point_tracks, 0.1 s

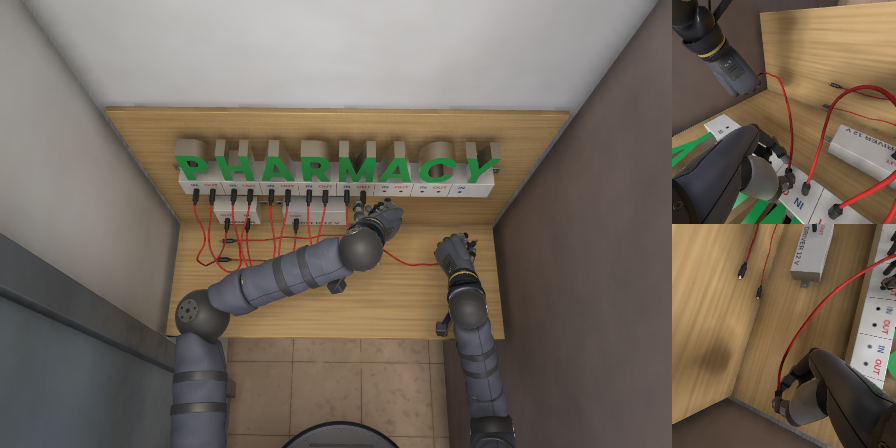R 292 53 1189, 62 -27 73, -70 -62 36, 2, tips 15 34 124, 16 56 126, 7 45 63, -10 43 56, -22 41 51. L 58 -34 1083, -32 -57 76, -82 -23 -52, 5, tips 14 -34 124, 19 -62 126, 7 -46 62, -10 -43 56, -22 -42 50. Base. Camera 1287, 0 -39 -92
0: (439.7, 264.5, 1.101)
1: (469.1, 249.8, 1.185)
2: (461.4, 243.6, 1.193)
3: (0.015, 0.034, 0.124)
4: (0.016, 0.056, 0.126)
5: (0.007, 0.045, 0.063)
6: (-0.010, 0.043, 0.056)
7: (-0.022, 0.041, 0.051)
10: (386.5, 241.4, 0.992)
11: (358.6, 204.7, 1.077)
12: (368.3, 207.7, 1.089)
13: (0.014, -0.034, 0.124)
14: (0.019, -0.062, 0.126)
15: (0.007, -0.046, 0.062)
16: (-0.010, -0.043, 0.056)
17: (-0.022, -0.042, 0.050)
base: (0.000, 0.000, 0.000)

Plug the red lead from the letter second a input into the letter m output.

0: (439.8, 264.4, 1.101)
1: (468.8, 249.5, 1.186)
2: (461.8, 243.8, 1.193)
3: (0.015, 0.044, 0.121)
4: (0.018, 0.046, 0.123)
5: (0.006, 0.044, 0.063)
7: (-0.021, 0.041, 0.051)
10: (386.5, 242.4, 0.993)
11: (358.3, 205.2, 1.076)
12: (368.7, 208.3, 1.090)
13: (0.015, -0.031, 0.124)
14: (0.017, -0.062, 0.126)
15: (0.007, -0.045, 0.068)
16: (-0.010, -0.042, 0.059)
17: (-0.021, -0.040, 0.055)
